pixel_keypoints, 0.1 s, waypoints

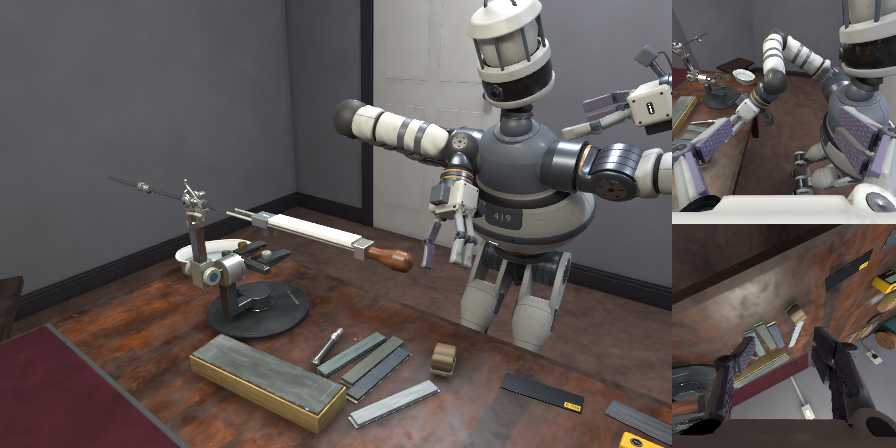R 202 66 909, -21 94 -28, 54 -12 -83, 72. L 415 -173 840, -67 15 72, 62 -41 66, 120. Camera 555, -3 -92 -38

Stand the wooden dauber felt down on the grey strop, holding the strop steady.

R621494489589581474634584488 L816317500748335500724369500
